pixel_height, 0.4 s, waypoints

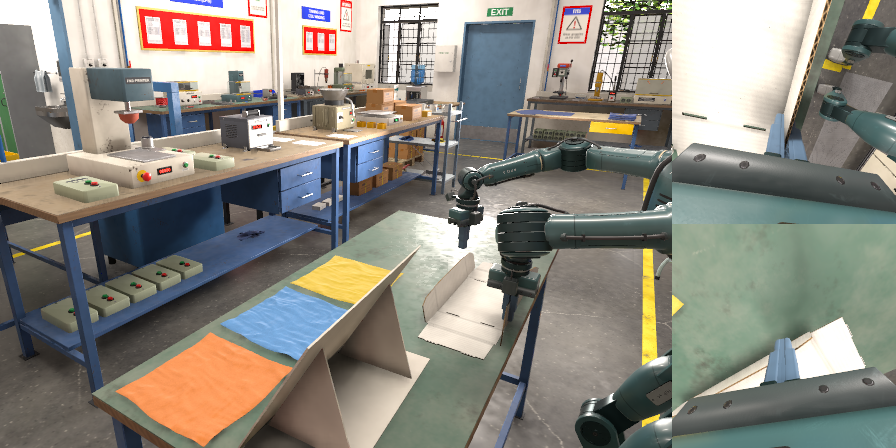R 399 533 1323, -1 100 0, 80 1 60, 0. L 434 592 1001, 0 100 0, 84 0 -55, 2. Base. Camera 621, 0 33 94, 100 -1 0

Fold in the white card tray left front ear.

R461249067500475500501 L507314028500500500498 B500500500
